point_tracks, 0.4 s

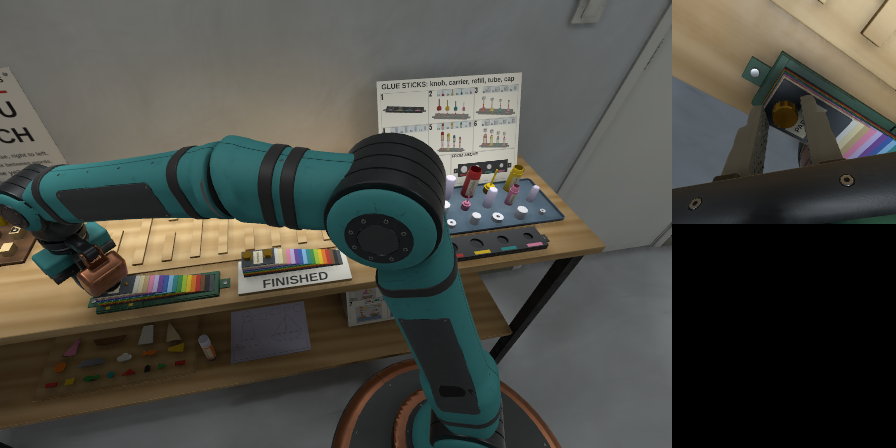R -472 117 721, -3 71 71, 55 -58 60, 29. Camera 1448, 2 -70 -71
0: (68.5, 241.3, 0.636)
1: (86.5, 290.2, 0.706)
2: (109.7, 273.5, 0.736)

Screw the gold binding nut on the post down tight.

0: (68.5, 241.6, 0.636)
1: (90.2, 288.5, 0.710)
2: (106.5, 275.6, 0.733)
